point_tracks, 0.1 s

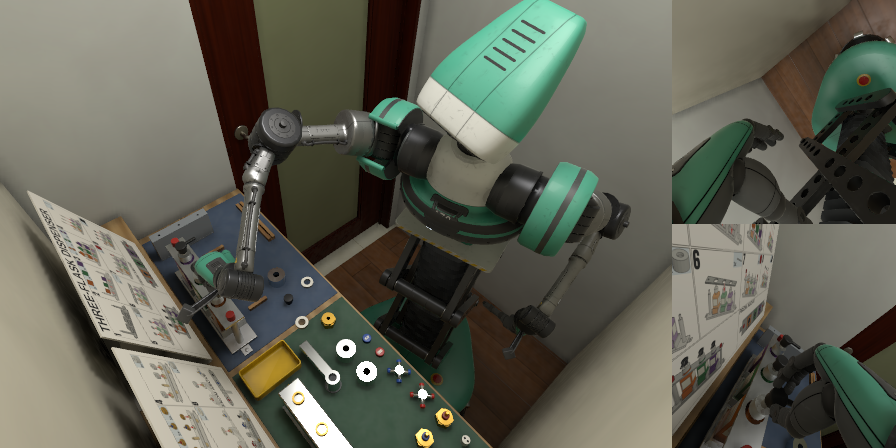R -275 138 930, -16 50 85, -62 -72 31, 18, tips 14 29 124, 24 61 126, 6 62 125, -10 43 56, -22 42 51. L 473 266 1222, -38 -21 90, -70 -58 -43, 96, tips 15 12 123, 21 -106 124, 4 -106 125, -13 -107 122, -28 -104 102. Base. Camera 1846, 0 -66 -76
0: (206.2, 262.4, 0.828)
1: (216.1, 291.6, 0.924)
2: (207.2, 278.6, 0.936)
3: (0.014, 0.029, 0.124)
4: (0.024, 0.061, 0.126)
5: (0.006, 0.062, 0.125)
6: (-0.010, 0.043, 0.056)
7: (-0.022, 0.042, 0.051)
10: (529.2, 331.8, 1.114)
11: (485.7, 303.9, 1.197)
12: (506.7, 323.0, 1.247)
13: (0.015, 0.012, 0.123)
14: (0.021, -0.106, 0.124)
15: (0.004, -0.106, 0.125)
16: (-0.013, -0.107, 0.122)
17: (-0.028, -0.104, 0.102)
base: (0.000, 0.000, 0.000)

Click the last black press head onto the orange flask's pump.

0: (205.4, 260.6, 0.833)
1: (214.3, 287.6, 0.931)
2: (208.9, 279.7, 0.939)
3: (0.018, 0.059, 0.112)
4: (0.020, 0.042, 0.118)
5: (0.006, 0.051, 0.120)
6: (-0.011, 0.043, 0.056)
7: (-0.021, 0.041, 0.051)
10: (529.0, 331.9, 1.114)
11: (485.5, 303.9, 1.197)
12: (506.6, 323.0, 1.247)
